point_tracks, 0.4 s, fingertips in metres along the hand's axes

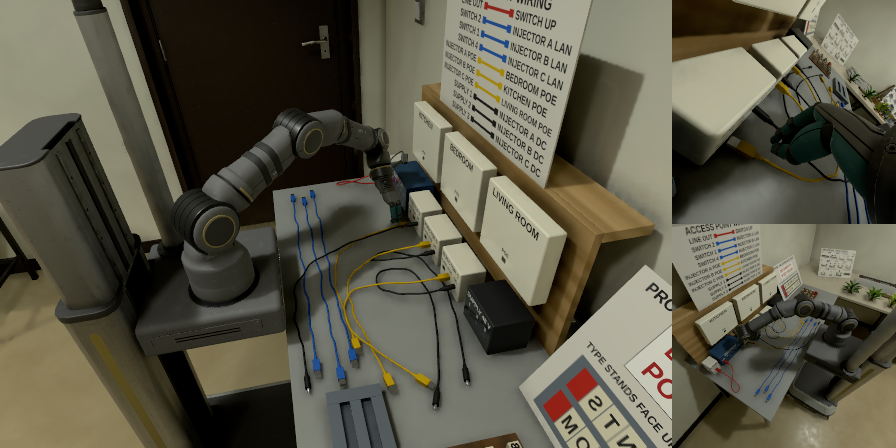R 162 -15 1150, 17 80 57, 13 56 -82, 0, tips 13 35 103, 20 43 105, 5 41 104. Base. Camera 1455, -7 -81 -58
0: (389.8, 180.1, 1.081)
1: (392.9, 215.6, 1.158)
2: (394.7, 219.6, 1.142)
3 thumb: (0.013, 0.035, 0.103)
4 index: (0.020, 0.043, 0.105)
5 middle: (0.005, 0.041, 0.104)
base: (0.000, 0.000, 0.000)

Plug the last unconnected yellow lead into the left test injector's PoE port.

0: (379.8, 181.9, 1.080)
1: (380.6, 216.0, 1.164)
2: (384.6, 223.2, 1.134)
3 thumb: (0.013, 0.024, 0.104)
4 index: (0.021, 0.055, 0.105)
5 middle: (0.006, 0.054, 0.105)
